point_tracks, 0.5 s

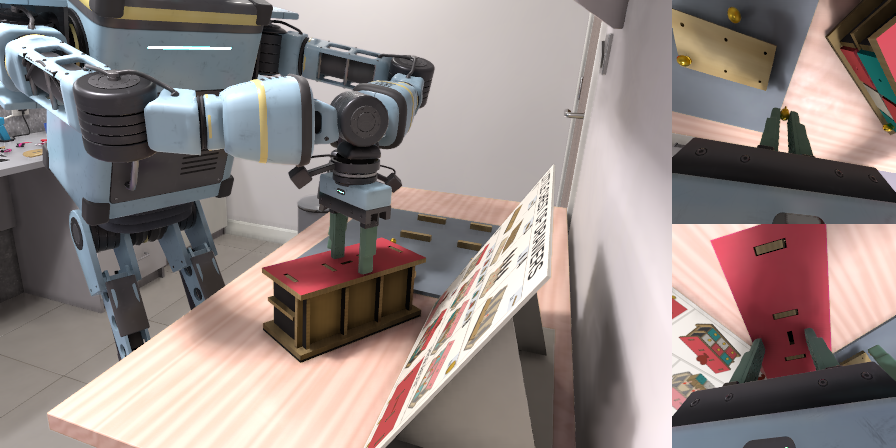R 23 50 790, -3 94 33, -60 -28 75, 57. L 0 32 979, -15 92 37, -36 30 -88, 12. Base. Camera 426, 3 -94 -33
0: (353.7, 179.2, 0.750)
1: (366.8, 265.1, 0.761)
2: (335.1, 248.2, 0.819)
10: (344.9, 179.5, 0.935)
11: (331.7, 243.0, 0.965)
12: (337.9, 237.4, 0.994)
base: (0.000, 0.000, 0.000)

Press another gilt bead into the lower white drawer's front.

0: (353.8, 181.9, 0.751)
1: (366.7, 267.6, 0.762)
2: (335.1, 250.5, 0.820)
10: (304.8, 197.5, 0.929)
11: (322.6, 263.0, 0.928)
12: (329.6, 259.6, 0.943)
